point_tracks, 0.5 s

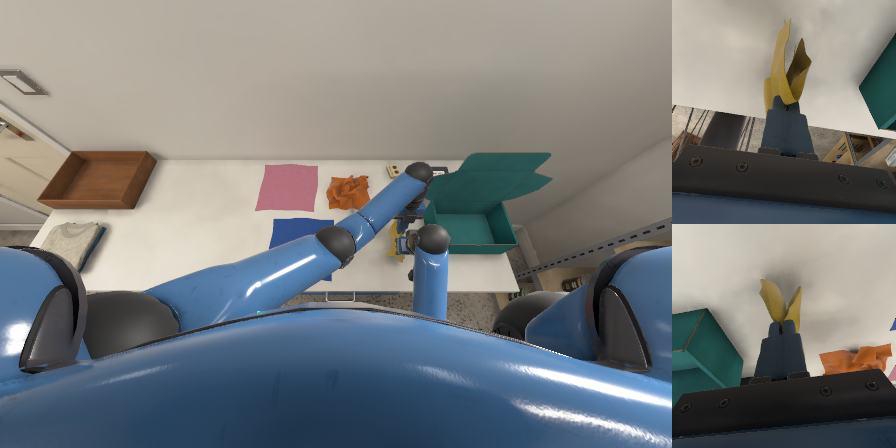R 225 84 746, 0 21 98, -100 -1 0, 2. L 226 18 781, 0 67 74, 100 0 0, 3. Base. Head 0 63. Camera 846, 0 -46 -89
0: (415.3, 244.1, 0.629)
1: (406.0, 248.4, 0.746)
2: (399.3, 248.4, 0.746)
10: (408.3, 202.6, 0.692)
11: (403.1, 228.0, 0.781)
12: (396.6, 228.0, 0.781)
base: (0.000, 0.000, 0.000)
head: (0.000, 1.098)

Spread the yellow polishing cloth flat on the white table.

0: (432.6, 245.9, 0.623)
1: (420.2, 250.0, 0.741)
2: (414.2, 250.0, 0.741)
10: (423.7, 204.0, 0.687)
11: (416.4, 229.4, 0.776)
12: (410.6, 229.4, 0.776)
